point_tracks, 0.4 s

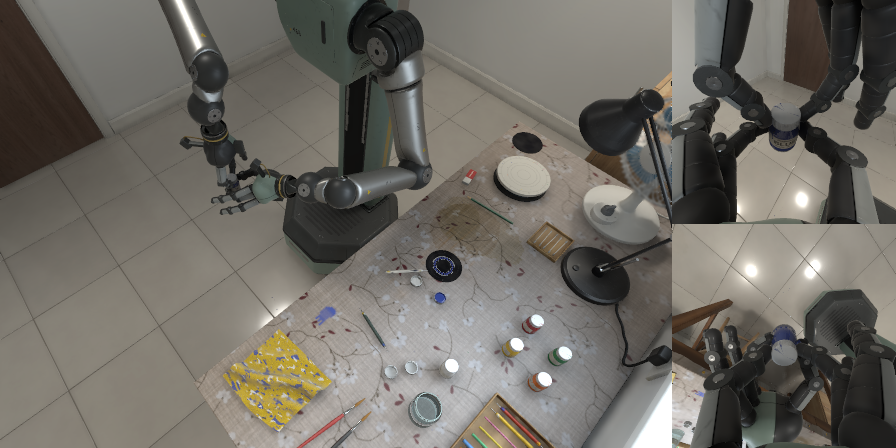R -279 -122 1046, 0 55 83, 5 -83 55, 24, tips 0 -21 145, 23 78 145, 0 21 146, -23 78 145. L -274 -108 1066, -91 -8 41, 31 -79 53, 27, tips 0 23 144, 23 -78 145, 0 -21 146, -23 -78 145. Camera 965, 0 -55 -83
0: (218.2, 144.0, 0.946)
1: (227.6, 183.2, 1.034)
2: (230.9, 170.4, 1.058)
3: (0.000, -0.021, 0.145)
4: (0.023, 0.078, 0.145)
5: (0.000, 0.021, 0.146)
6: (-0.023, 0.078, 0.145)
10: (270.9, 184.8, 1.017)
11: (237.1, 176.7, 1.078)
12: (229.3, 189.5, 1.053)
13: (0.000, 0.023, 0.144)
14: (0.023, -0.078, 0.145)
15: (0.000, -0.021, 0.146)
16: (-0.023, -0.078, 0.145)

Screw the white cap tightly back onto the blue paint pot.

0: (218.5, 143.4, 0.945)
1: (227.8, 183.1, 1.032)
2: (231.3, 169.6, 1.058)
3: (0.000, -0.023, 0.145)
4: (0.023, 0.077, 0.146)
5: (0.000, 0.022, 0.146)
10: (270.7, 184.7, 1.017)
11: (235.7, 178.6, 1.074)
12: (230.4, 187.3, 1.057)
13: (0.000, -0.003, 0.132)
14: (0.023, -0.079, 0.144)
15: (0.000, 0.019, 0.124)
